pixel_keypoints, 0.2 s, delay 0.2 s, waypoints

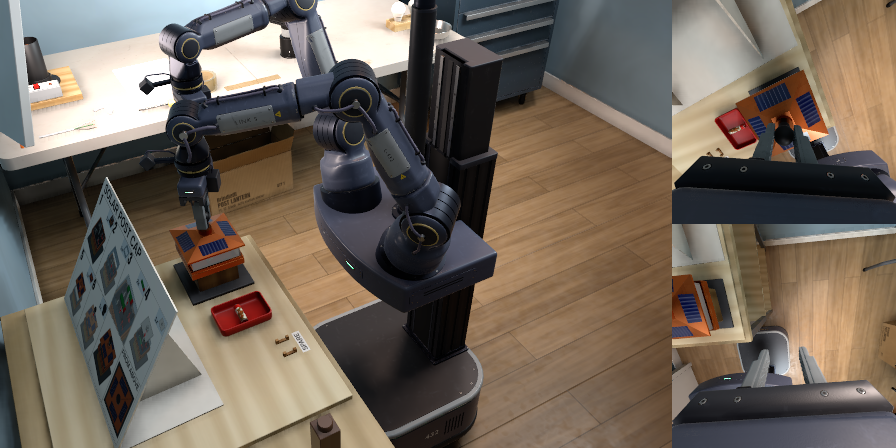R -320 -201 1458, 1 78 63, -48 -54 69, 42. L -273 -11 1309, 1 78 62, 3 -62 78, 25. Base. Camera 978, -1 -78 -62

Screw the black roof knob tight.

R352297500364377500356359500 L359418500374483496361498503 B501500500
